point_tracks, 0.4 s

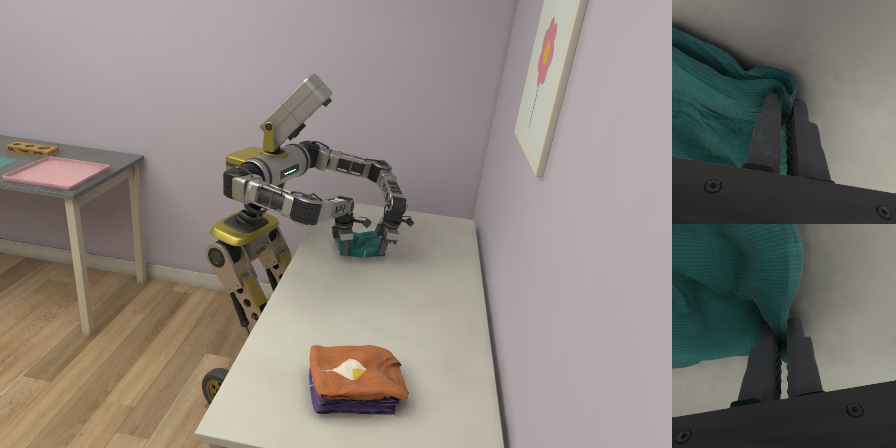R 34 103 2034, 3 81 58, 17 57 -80, 7. L 172 102 2057, -24 81 53, 17 57 -80, 6. Base. Camera 1735, 8 -91 -41
0: (343.4, 224.5, 1.964)
1: (343.4, 248.0, 2.045)
2: (344.6, 252.4, 2.023)
10: (389.2, 224.3, 1.993)
11: (380.7, 251.9, 2.046)
12: (379.1, 247.7, 2.067)
base: (0.000, 0.000, 0.000)

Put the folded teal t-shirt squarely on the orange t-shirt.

0: (343.6, 217.2, 1.958)
1: (343.9, 242.0, 2.035)
2: (344.7, 245.2, 2.018)
10: (390.0, 218.1, 1.988)
11: (381.0, 245.5, 2.042)
12: (379.9, 242.4, 2.059)
